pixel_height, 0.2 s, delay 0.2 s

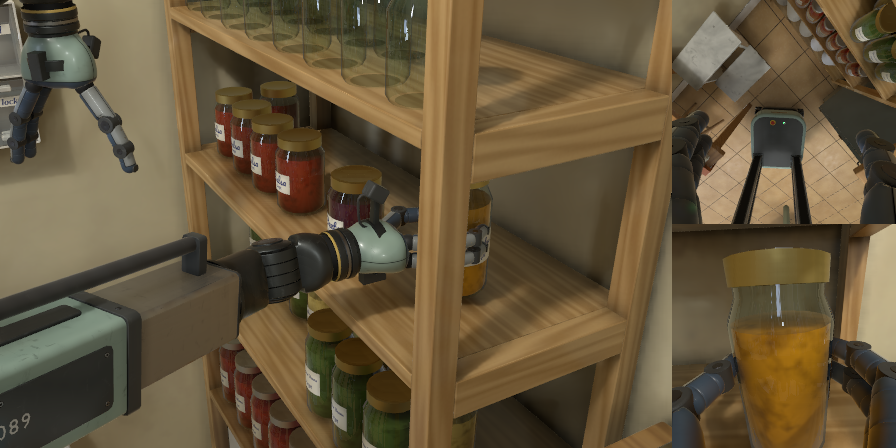R 144 396 820, 90 0 44, 44 0 -90, 71, tips 0 -45 145, 12 43 147, -12 43 147. L -322 307 845, 0 100 0, 96 0 -29, 126, tips 0 75 145, 12 -74 147, -12 -74 147. Camera 496, 0 43 90, 100 1 0

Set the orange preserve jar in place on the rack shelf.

R458236085500500500486t500534492i500471495m500471495 L072154189
